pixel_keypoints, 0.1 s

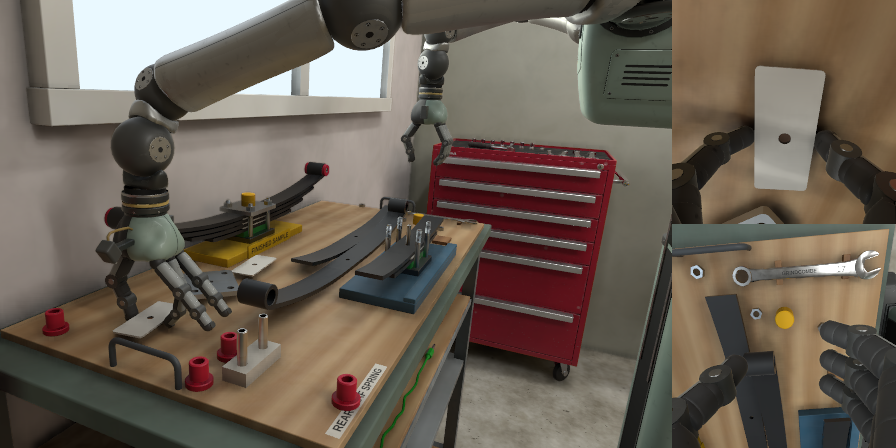R 234 -175 1284, -4 96 26, 91 14 -39, 54, tips 0 -37 145, 23 35 147, 0 35 147, -23 35 146. L -262 126 695, -5 97 25, -96 -11 24, 44, tips 0 32 145, 23 -103 129, 0 -30 147, -23 -103 129. Base. Camera 343, 5 -96 -26

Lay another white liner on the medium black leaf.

R592329500573397501603401499t500501500i500500500m500501500r500501500 L312511500301628497330636503t500497499i500501500m500503499r500501500 B500500500
